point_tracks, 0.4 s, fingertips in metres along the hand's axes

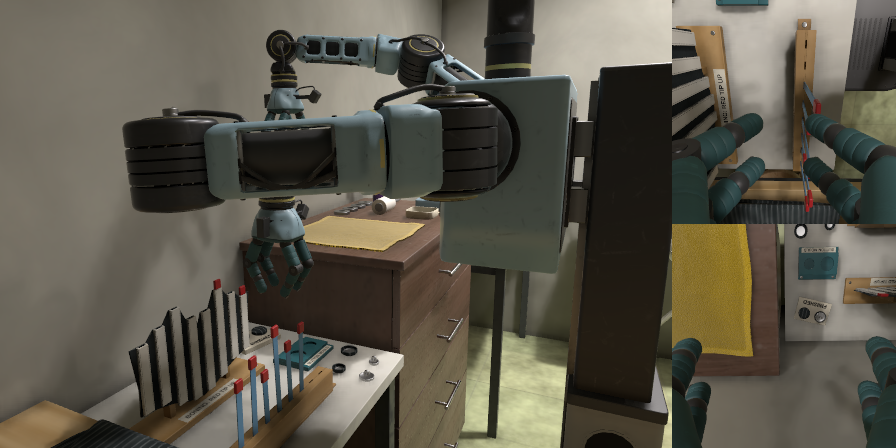R -113 -175 1113, 2 98 21, -46 19 -87, 112, tips 19 -66 131, 19 66 131, -19 66 131, -19 -66 131. L -97 102 823, 0 98 21, 89 10 -45, 29, tips 19 23 131, 19 -22 131, -19 -22 131, -19 23 131. Base. Camera 449, -2 -98 -21
0: (283.8, 93.5, 1.088)
1: (300.8, 145.7, 1.170)
2: (269.6, 148.8, 1.056)
3 thumb: (0.019, -0.066, 0.131)
4 index: (0.019, 0.066, 0.131)
5 middle: (-0.019, 0.066, 0.131)
6 ring: (-0.019, -0.066, 0.131)
10: (276.3, 214.0, 0.797)
11: (290.4, 285.0, 0.812)
12: (266.7, 280.7, 0.834)
13 thumb: (0.019, 0.023, 0.131)
14 index: (0.019, -0.022, 0.131)
15 middle: (-0.019, -0.022, 0.131)
16 ring: (-0.019, 0.023, 0.131)
base: (0.000, 0.000, 0.000)

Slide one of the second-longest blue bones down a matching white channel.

0: (283.7, 93.4, 1.088)
1: (300.8, 145.6, 1.170)
2: (269.5, 148.7, 1.055)
10: (289.4, 255.4, 0.784)
11: (304.5, 326.9, 0.798)
12: (279.9, 321.8, 0.820)
14 index: (0.019, -0.023, 0.131)
